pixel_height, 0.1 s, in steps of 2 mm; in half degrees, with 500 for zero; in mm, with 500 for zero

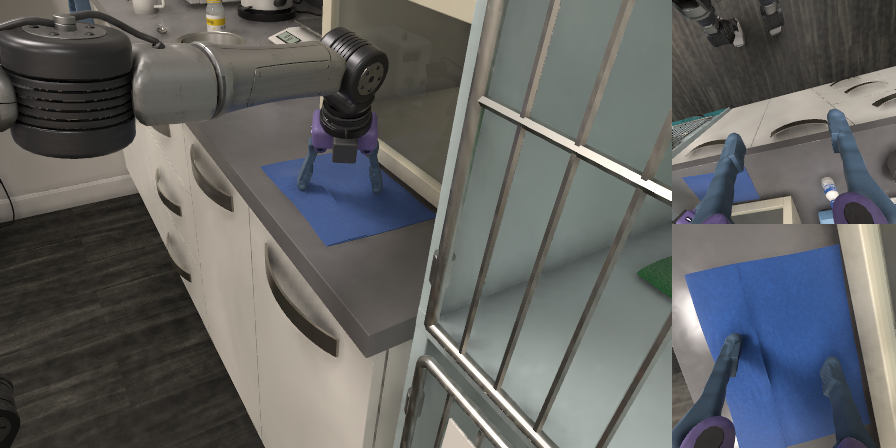R 25 405 695, -1 95 31, 100 1 1, 96. L -369 246 826, 0 100 0, -50 0 87, 100. Camera 1322, 3 57 82, 100 -5 0

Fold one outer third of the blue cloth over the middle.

R334184457489507500499 L085036538
